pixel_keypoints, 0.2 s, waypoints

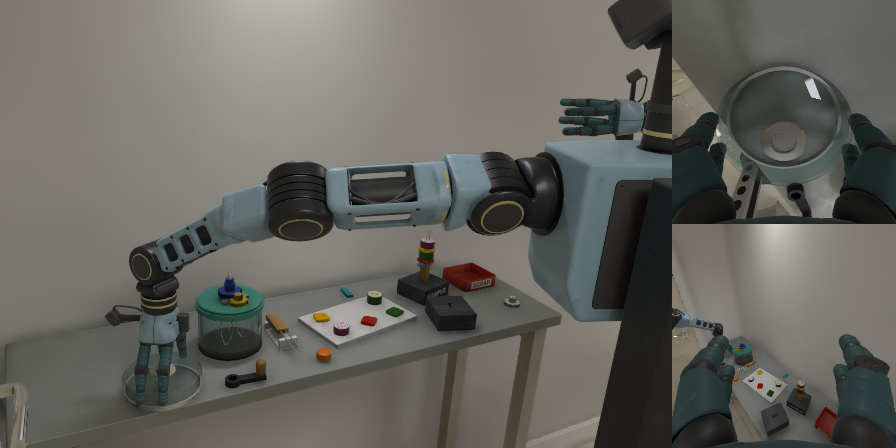R 464 -215 1217, -96 -6 27, 28 -32 91, 112, tips 19 -66 131, 19 66 131, -19 66 131, -19 -66 131. L -308 269 1085, -5 94 32, 0 -33 95, 112, tips 19 73 126, 19 -73 126, -19 -73 126, -19 73 126. Base. Camera 648, 5 -94 -33

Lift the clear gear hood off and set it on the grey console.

R795340500 L324635501337696498318756503t500504498i500497497m500497498r500503498
